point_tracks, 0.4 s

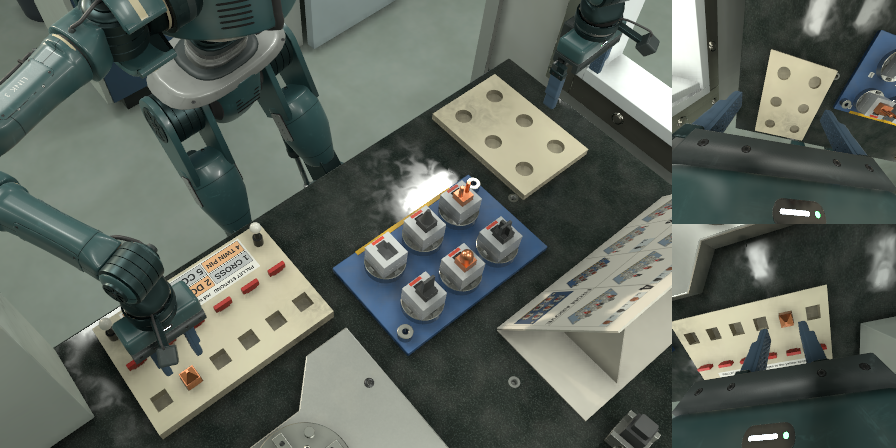R -227 193 1032, 12 64 76, -79 53 -32, 40. L 405 -241 1204, 3 53 85, -76 56 -33, 110. Base. Camera 1085, -2 -53 -85
0: (153.4, 310.7, 0.940)
1: (196.9, 343.5, 1.041)
2: (161.6, 367.7, 1.022)
10: (593.2, 27.7, 1.103)
11: (547.9, 100.8, 1.183)
12: (597.5, 62.8, 1.226)
base: (0.000, 0.000, 0.000)

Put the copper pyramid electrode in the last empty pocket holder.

0: (153.7, 314.7, 0.949)
1: (196.7, 347.2, 1.049)
2: (161.6, 371.1, 1.030)
10: (593.3, 27.7, 1.103)
11: (548.0, 100.8, 1.183)
12: (597.6, 62.8, 1.226)
